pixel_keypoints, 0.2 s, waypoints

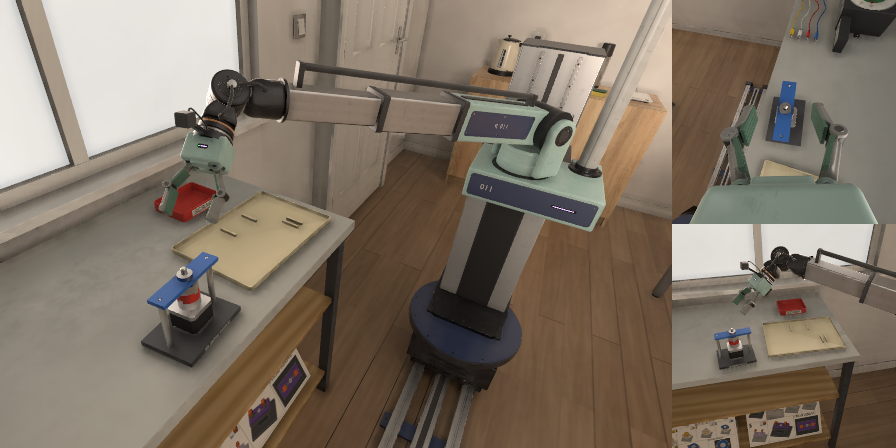R -243 -20 655, -20 94 -28, -98 -17 14, 70. Camera 604, 7 -83 -56

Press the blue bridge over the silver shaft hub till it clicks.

R378363502382463502332450502
